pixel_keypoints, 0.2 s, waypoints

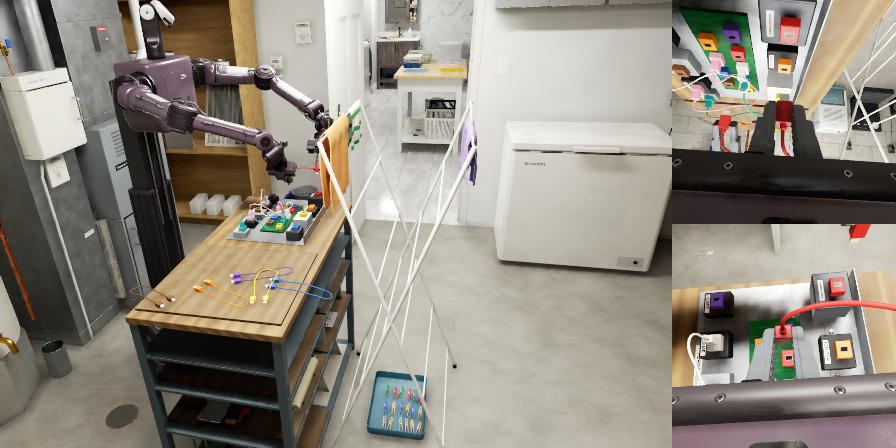R -198 -186 1992, 18 36 91, 97 7 -22, 15. L -81 -246 2080, -13 95 -29, 97 7 -22, 15. Base. Camera 848, -4 -90 -43

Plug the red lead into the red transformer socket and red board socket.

R443423506450444505455443506 L484382501483419502479418500 B500500500
